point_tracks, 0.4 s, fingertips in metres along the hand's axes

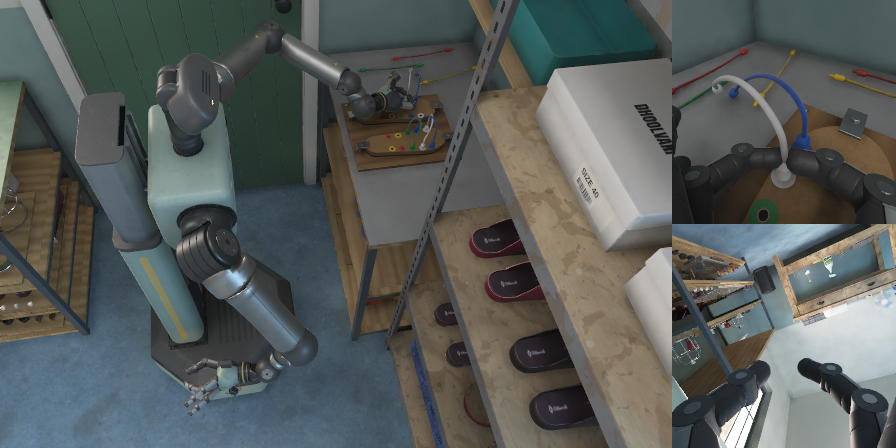R -436 459 1594, -100 9 -2, 8 64 -76, 22, tips 0 -21 145, 23 103 129, 0 19 147, -23 103 129. L 244 -432 1779, 69 -30 65, 64 68 -36, 1, tips 0 11 127, 23 -87 140, 0 -8 129, -23 -87 141. Base. Camera 2089, 4 -54 -84
0: (229.5, 372.6, 1.597)
1: (190.3, 370.5, 1.610)
2: (188.4, 382.6, 1.578)
3 thumb: (0.000, -0.021, 0.145)
4 index: (0.023, 0.103, 0.129)
5 middle: (0.000, 0.019, 0.147)
6 ring: (-0.023, 0.103, 0.129)
10: (385.4, 99.2, 1.700)
11: (410.2, 95.6, 1.775)
12: (405.9, 91.9, 1.783)
13 thumb: (0.000, 0.011, 0.127)
14 index: (0.023, -0.087, 0.140)
15 middle: (0.000, -0.008, 0.129)
16 ring: (-0.023, -0.087, 0.141)
base: (0.000, 0.000, 0.000)

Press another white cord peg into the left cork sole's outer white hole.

0: (229.5, 372.6, 1.596)
1: (190.3, 370.4, 1.610)
2: (188.4, 382.5, 1.578)
5 middle: (0.000, 0.019, 0.146)
10: (384.8, 101.2, 1.705)
11: (409.4, 97.5, 1.780)
12: (405.3, 93.9, 1.787)
13 thumb: (0.000, -0.011, 0.110)
14 index: (0.023, -0.080, 0.144)
15 middle: (0.000, 0.025, 0.098)
16 ring: (-0.023, -0.080, 0.144)
